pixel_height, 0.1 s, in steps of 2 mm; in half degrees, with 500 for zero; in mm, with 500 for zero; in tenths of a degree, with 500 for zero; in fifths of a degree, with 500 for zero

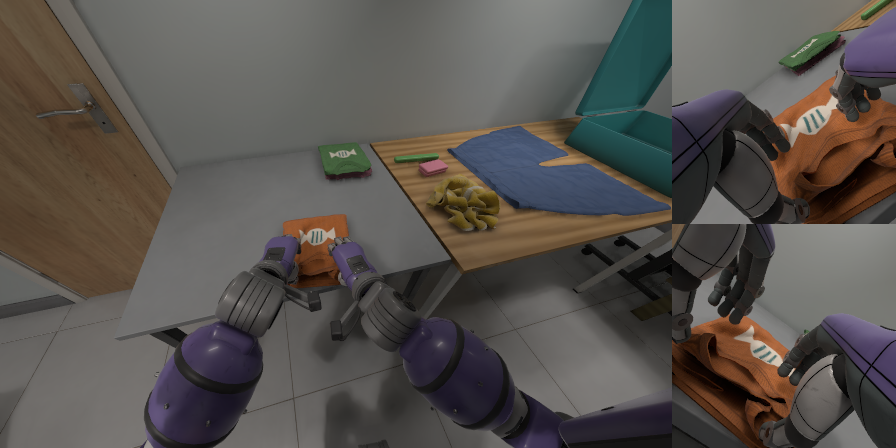R 5 467 299, -17 87 46, -29 -50 82, 48, tips 15 15 124, 21 79 125, 4 78 125, -12 79 121. L -96 448 289, 3 95 31, 3 31 -95, 50, tips 15 -14 124, 21 -80 125, 4 -80 125, -13 -80 122. Base. Head -11 47. Camera 1284, 0 73 68, 100 0 0

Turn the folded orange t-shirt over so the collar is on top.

R338265409499500500501t500499500i500500500m500500500r500501500 L294263417500500500499t500500500i500500500m500500500r500499500 B500500500 E501500
